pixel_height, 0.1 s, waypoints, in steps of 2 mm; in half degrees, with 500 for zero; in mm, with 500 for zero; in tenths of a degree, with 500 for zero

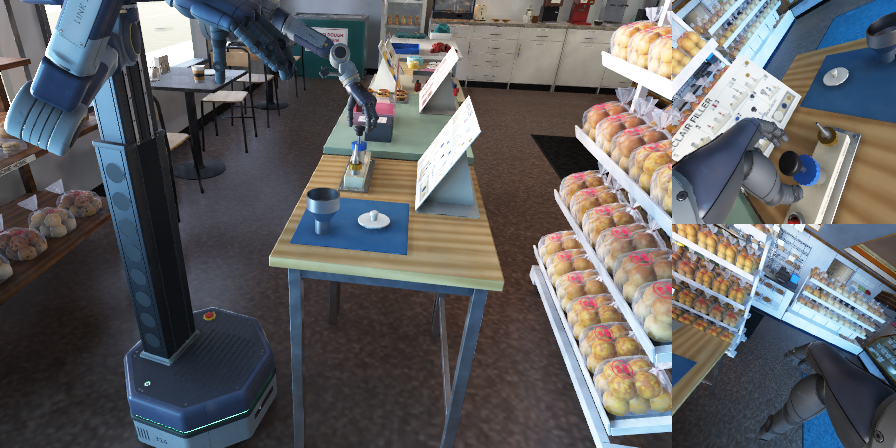R -122 137 723, 23 96 14, 95 -19 -26, 96, tips 15 -12 123, 21 106 124, 4 106 125, -13 107 122, -28 104 102. L 90 455 1516, 1 100 -1, -72 1 69, 68, tips 15 -5 125, 24 -88 126, 7 -89 126, -10 -41 60, -22 -40 55. Base. Camera 1460, 1 48 88, 100 -2 0

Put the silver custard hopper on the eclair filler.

R252071661500500500500t500500500 L359120512500500500528t500518498i499485499m500483500r500501504l500500502 B500500500
